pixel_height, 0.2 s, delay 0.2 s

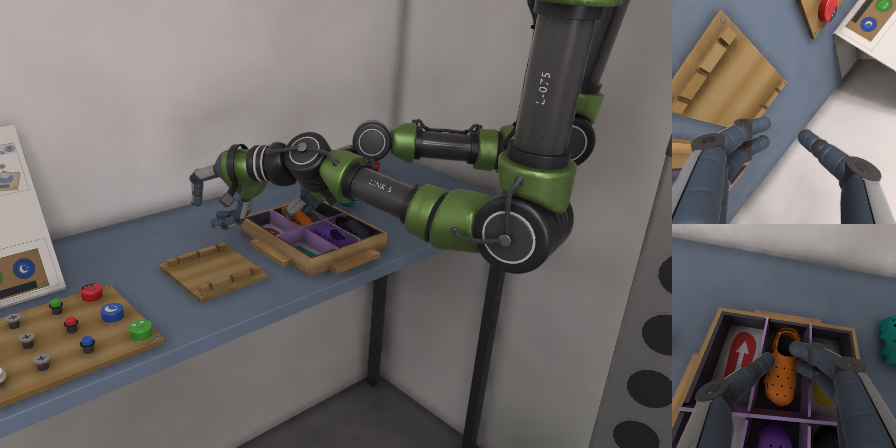R -61 543 1221, -44 73 53, 62 -17 76, 18, tips 0 -18 146, 12 14 146, -12 19 147. L -205 463 1033, -57 74 36, -77 -63 8, 30, tips 0 24 145, 12 -23 147, -12 -23 147. Base. Camera 594, 2 42 91, 100 -4 0

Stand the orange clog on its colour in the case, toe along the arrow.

R296207054500500500506t500497500i500504500m500503500 L209207131500500500499t500500500i500500500m500500500 B500500500
